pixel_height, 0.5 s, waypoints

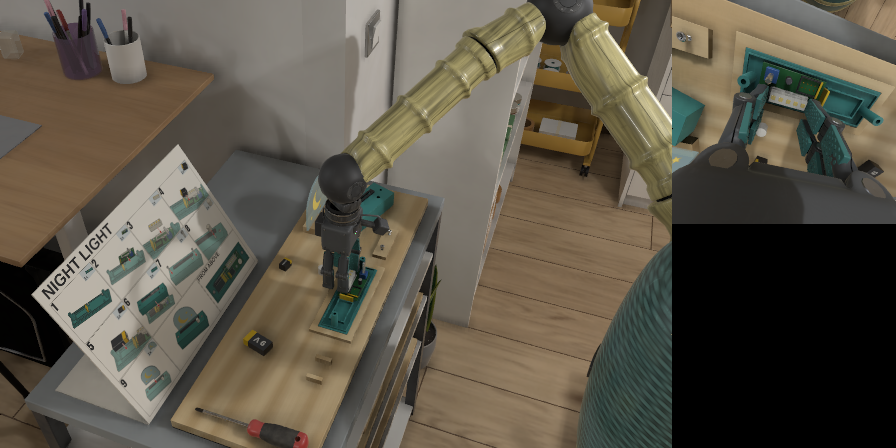R 13 964 957, -1 100 0, -35 0 -94, 50. Camera 1026, 0 66 75, 100 0 0

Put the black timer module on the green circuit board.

R340262086500500500501
